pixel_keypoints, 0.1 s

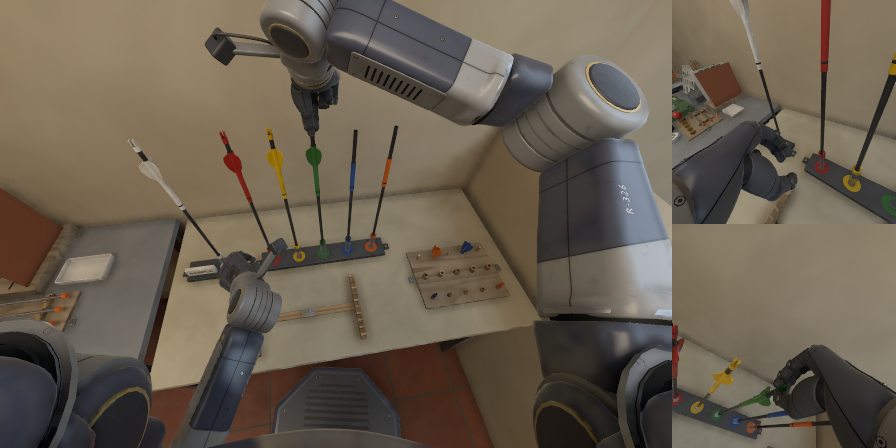R -47 -186 479, 3 56 83, -5 -83 56, 2, tips 15 37 124, 23 54 125, 7 53 126, -11 43 56, -22 42 51. L -200 106 632, 12 16 98, 88 44 -18, 22, tips 16 -28 125, 24 -66 125, 7 -65 126, -10 -40 66, -21 -39 60. Base. Camera 789, 0 -59 -81

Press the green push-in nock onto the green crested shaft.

R466253509475359510475352503t501513496i498494498m499493497r500500500l500500500 L395562500428568499412554501t500500500i500499500m499499500r500500500l501500499 B500500500
